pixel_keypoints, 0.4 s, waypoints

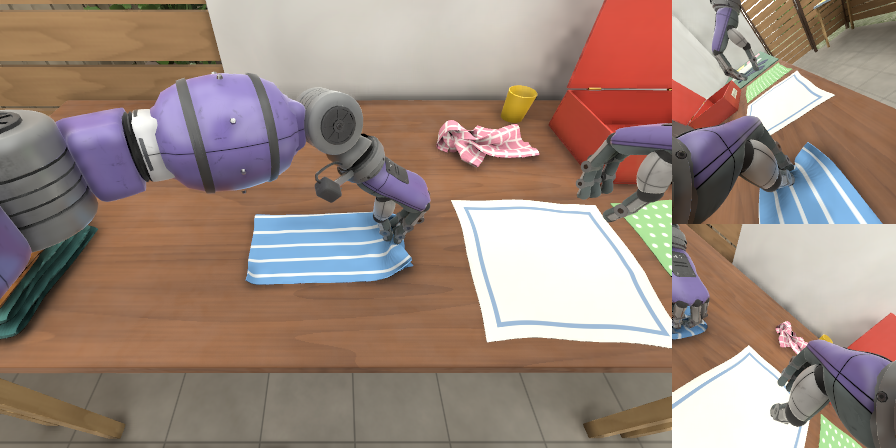R 352 -31 419, 0 66 75, -17 -74 65, 27, tips 15 26 125, 21 68 126, 4 68 125, -12 68 121. L 95 17 506, 1 66 75, -100 1 1, 0, tips 14 -36 125, 21 -50 125, 4 -50 125, -12 -47 122. Base. Head 0 49. Camera 428, 0 -66 -75

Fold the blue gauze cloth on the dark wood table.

R834340500776484497749444504t500500500i500501500m500499500r500499500 L558402450546497458558496457t502482494i499508497m500503498r500500500 B500500500
